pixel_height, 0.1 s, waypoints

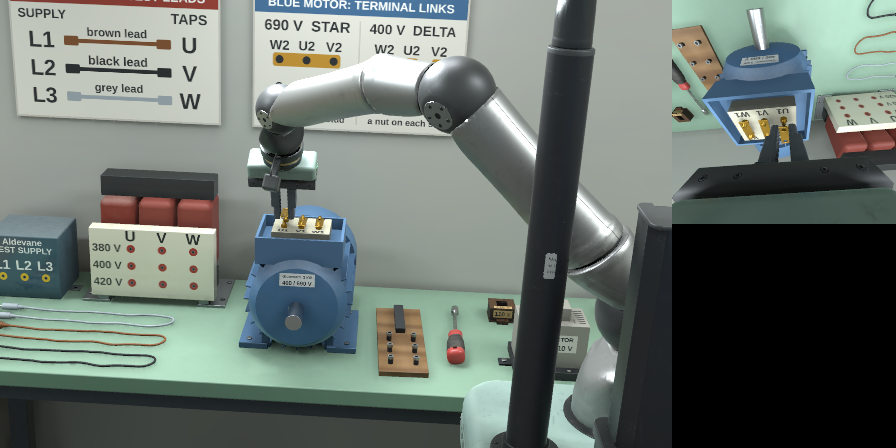R -69 547 1597, 2 90 44, -100 0 6, 13. Camera 800, 1 34 94, 100 -4 0

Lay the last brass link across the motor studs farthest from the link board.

R284214246500500500487
